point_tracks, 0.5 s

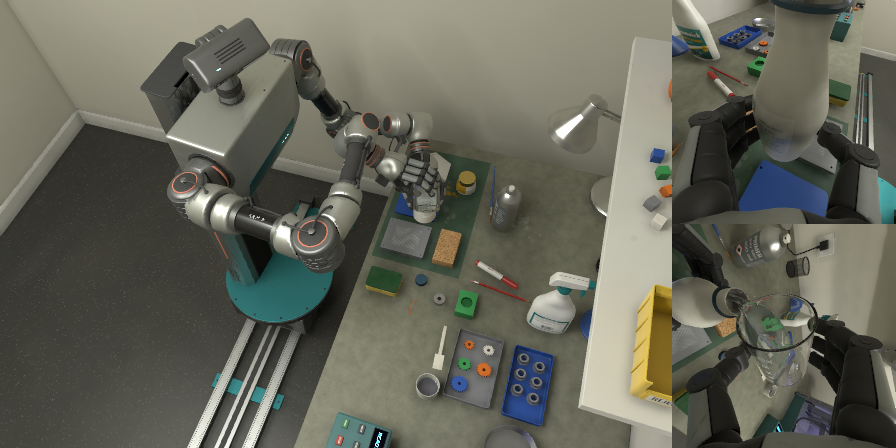R 232 -92 1544, 83 51 23, 39 -24 -89, 64, tips 0 -44 145, 23 35 147, 0 37 147, -23 35 147. L 260 -60 1705, 8 99 -13, -99 9 5, 59, tips 0 42 145, 23 -32 146, 0 -35 146, -23 -34 147. Base. Camera 1551, -9 -54 -84
0: (386.5, 163.8, 1.517)
1: (415.5, 192.6, 1.582)
2: (432.3, 183.3, 1.507)
3: (0.000, -0.044, 0.145)
4: (0.023, 0.035, 0.147)
5: (0.000, 0.037, 0.147)
6: (-0.023, 0.035, 0.147)
10: (420.6, 161.8, 1.720)
11: (411.2, 203.5, 1.707)
12: (438.5, 201.1, 1.703)
13: (0.000, 0.042, 0.145)
14: (0.023, -0.032, 0.146)
15: (0.000, -0.035, 0.146)
16: (-0.023, -0.034, 0.147)
base: (0.000, 0.000, 0.000)

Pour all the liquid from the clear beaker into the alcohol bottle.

0: (386.5, 162.5, 1.518)
1: (416.7, 191.7, 1.573)
2: (430.8, 183.0, 1.512)
3: (0.000, -0.021, 0.141)
4: (0.023, 0.023, 0.145)
5: (0.000, 0.024, 0.145)
6: (-0.023, 0.023, 0.145)
10: (420.5, 161.8, 1.720)
11: (413.6, 203.3, 1.707)
12: (435.8, 201.3, 1.704)
13: (0.000, 0.018, 0.141)
14: (0.023, -0.020, 0.144)
15: (0.000, -0.021, 0.144)
16: (-0.023, -0.020, 0.144)
